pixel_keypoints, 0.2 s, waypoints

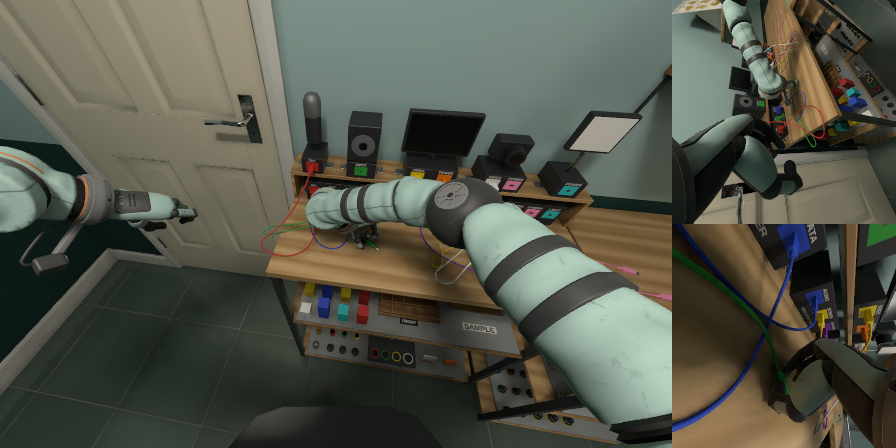R 93 57 675, 31 83 47, 71 -53 46, 2, tips 15 28 90, 15 48 91, 6 36 56. L -292 0 450, -17 29 94, -93 27 -25, 10, tips 14 -23 90, 15 -56 91, 6 -37 62. Base. Head 0 41. Camera 1365, 0 -66 -75

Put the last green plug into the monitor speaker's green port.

R521467484531527488535523483t500502499i500498499m500500500 L300460500328503499350494502t500500500i500500500m500500500 B500500500
